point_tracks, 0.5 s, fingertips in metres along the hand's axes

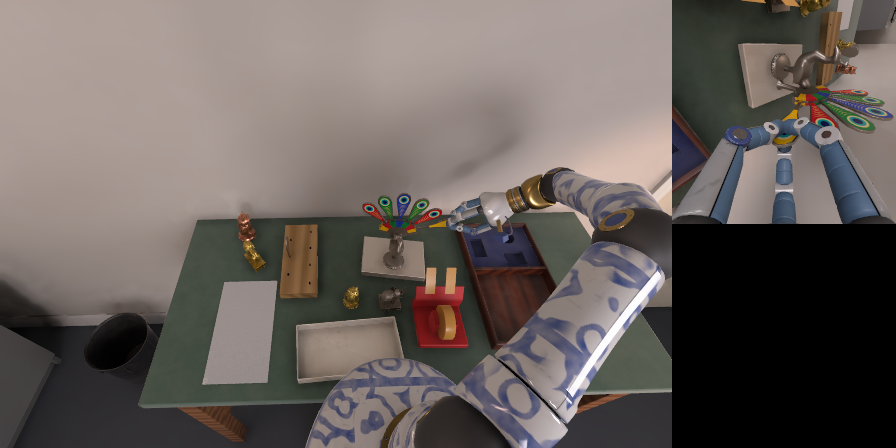R 305 -2 872, -71 33 62, -51 -85 -14, 0, tips 0 -6 146, 6 3 145, -9 6 146. Base. Head -2 50. Camera 825, 0 -64 -76
0: (497.5, 205.7, 0.798)
1: (452.8, 225.4, 0.873)
2: (449.3, 218.9, 0.870)
3 thumb: (0.000, -0.006, 0.146)
4 index: (0.006, 0.003, 0.145)
5 middle: (-0.009, 0.006, 0.146)
base: (0.000, 0.000, 0.000)
head: (-0.029, 0.870)

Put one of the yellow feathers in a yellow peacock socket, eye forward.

0: (492.6, 206.8, 0.804)
1: (449.7, 228.4, 0.880)
2: (443.6, 216.9, 0.875)
3 thumb: (0.000, 0.012, 0.134)
4 index: (-0.016, -0.009, 0.128)
5 middle: (0.016, -0.009, 0.128)
